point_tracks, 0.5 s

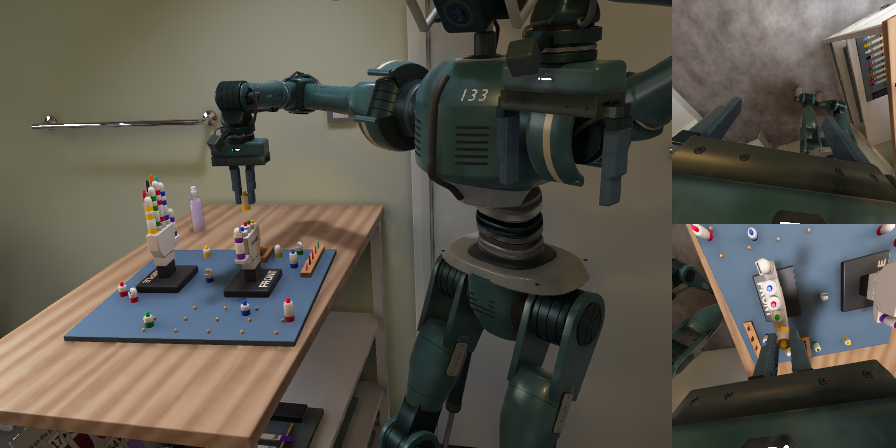R -189 -55 1310, 6 95 31, -98 1 17, 16. L 227 -44 647, 7 95 32, -58 -22 78, 110. Base. Camera 552, -7 -95 -32
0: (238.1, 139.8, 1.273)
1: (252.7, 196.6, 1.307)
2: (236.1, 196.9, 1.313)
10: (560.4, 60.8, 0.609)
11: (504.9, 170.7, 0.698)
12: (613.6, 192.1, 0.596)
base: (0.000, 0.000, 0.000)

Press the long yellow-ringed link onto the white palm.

0: (242.3, 141.3, 1.278)
1: (253.4, 197.9, 1.313)
2: (244.1, 198.1, 1.317)
10: (560.1, 60.9, 0.609)
11: (504.7, 170.9, 0.698)
12: (613.3, 192.2, 0.596)
